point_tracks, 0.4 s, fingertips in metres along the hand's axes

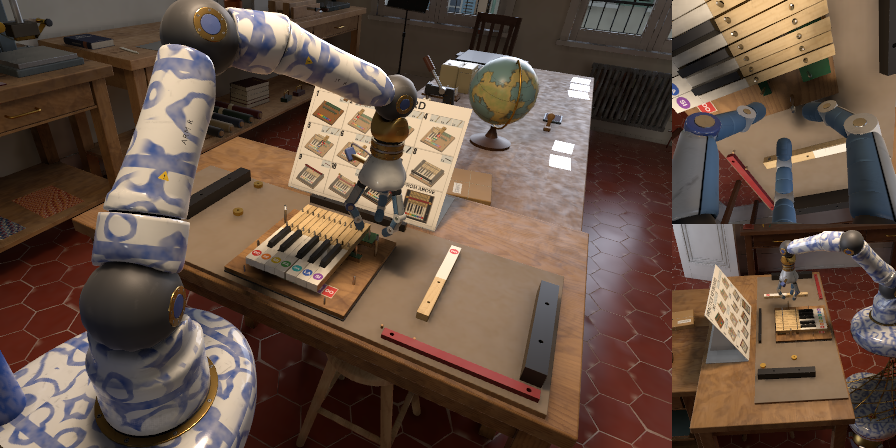R 78 -2 871, -8 84 54, 98 -4 21, 43, tips 0 -30 146, 25 15 146, -25 15 147. Base. Camera 585, 5 -83 -55
0: (382.8, 167.4, 0.806)
1: (359.0, 222.5, 0.864)
2: (389.3, 221.2, 0.878)
3 thumb: (0.000, -0.030, 0.146)
4 index: (0.025, 0.015, 0.146)
5 middle: (-0.025, 0.015, 0.147)
base: (0.000, 0.000, 0.000)

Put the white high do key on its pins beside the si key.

0: (404.9, 176.9, 0.778)
1: (389.9, 240.7, 0.819)
2: (401.1, 225.1, 0.867)
